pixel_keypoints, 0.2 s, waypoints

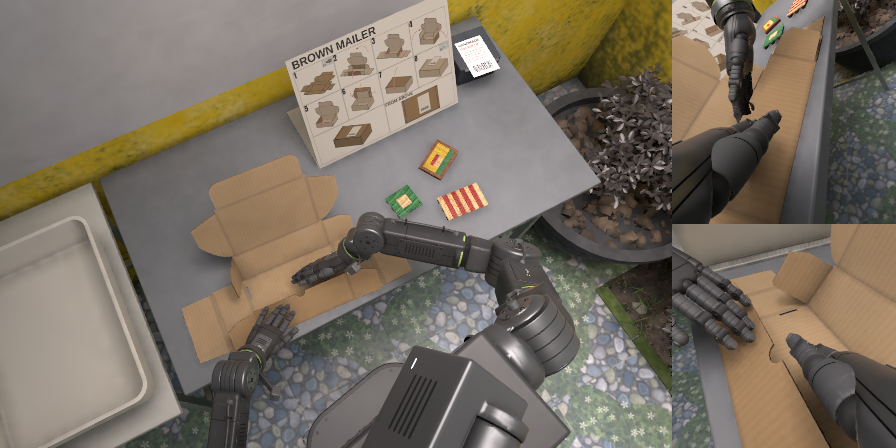R -20 161 1266, 1 88 48, -92 -19 35, 25, tips 47 87 62, 22 120 82, 4 129 85, -15 123 80, -34 102 72. L -139 273 1228, 0 34 94, -41 86 -31, 25, tips 46 -87 62, 23 -120 81, 4 -129 85, -9 -122 81, -34 -104 70. Base. Camera 2050, 0 -36 -93

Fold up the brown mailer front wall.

R490539511499608506485604505t500500500i500501499m500500500r490474519l499499500 L444708472448719480454693476t501500500i500499499m500501501r490499498l500501501 B500500500
